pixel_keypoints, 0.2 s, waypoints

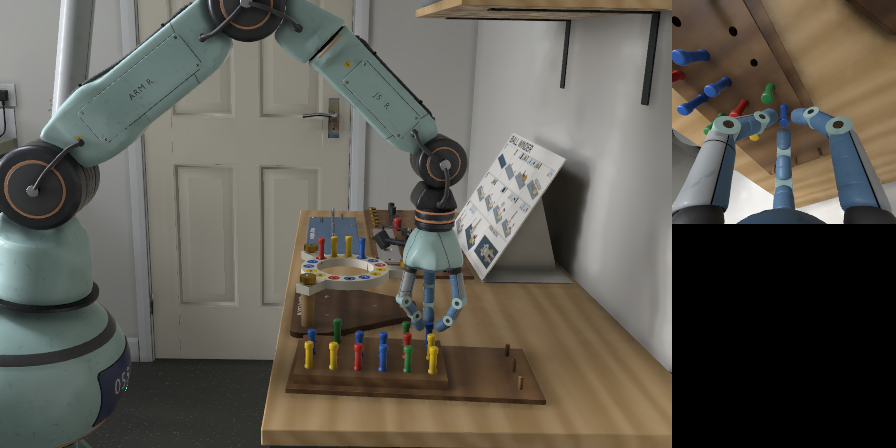R 146 149 1097, -2 97 25, 90 -10 43, 19, tips 0 -17 147, 16 9 147, -16 9 147. Base. Camera 485, 2 -97 -25

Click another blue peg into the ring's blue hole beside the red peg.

R596534501583646503600642499t500505500i496497500m505497500 B500500500
